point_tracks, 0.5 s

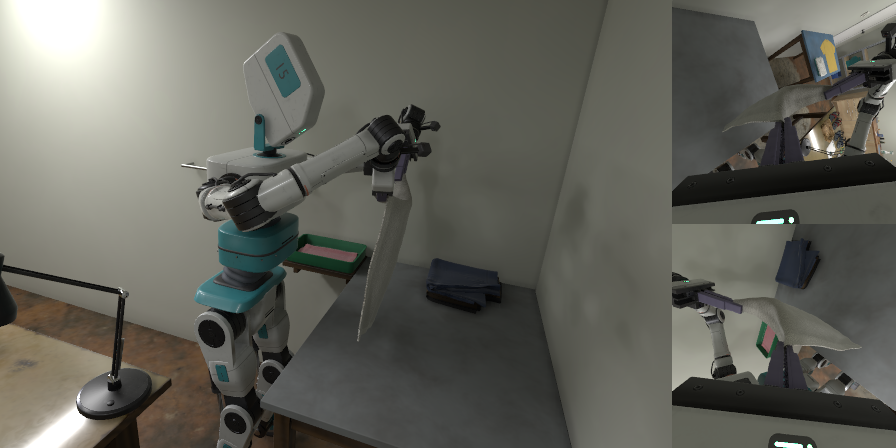R 118 -74 1047, 7 40 91, -9 91 -39, 3. L 189 -137 1229, -26 85 -45, -36 -52 -77, 3. Base. Camera 751, 6 -94 -32
0: (382.5, 170.1, 0.937)
1: (381.0, 190.4, 1.051)
2: (380.7, 198.3, 1.042)
10: (405.0, 147.1, 1.284)
11: (396.7, 175.3, 1.220)
12: (398.5, 180.0, 1.238)
base: (0.000, 0.000, 0.000)

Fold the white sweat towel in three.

0: (385.7, 186.0, 0.946)
1: (384.3, 205.1, 1.059)
2: (384.0, 212.0, 1.051)
10: (407.7, 157.5, 1.291)
11: (399.9, 186.0, 1.227)
12: (401.8, 190.6, 1.245)
